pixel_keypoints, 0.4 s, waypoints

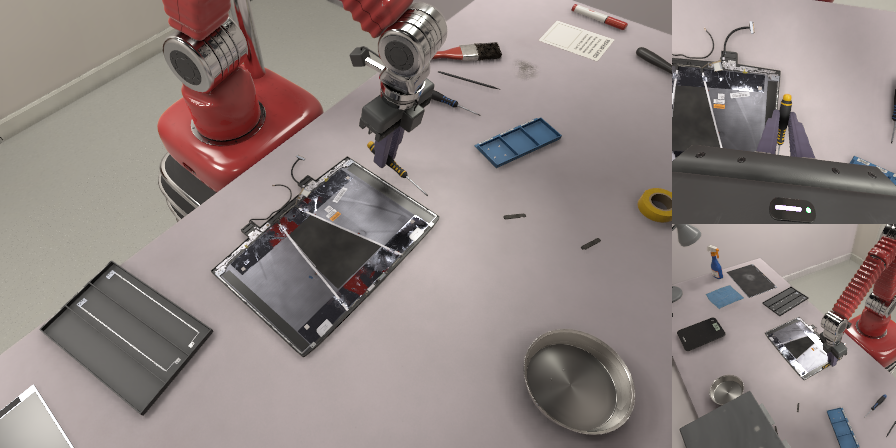R 95 -131 898, -5 47 88, 72 -59 35, 17. Camera 720, -6 -58 -82

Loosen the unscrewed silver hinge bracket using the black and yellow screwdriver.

R558366495543429499550421493
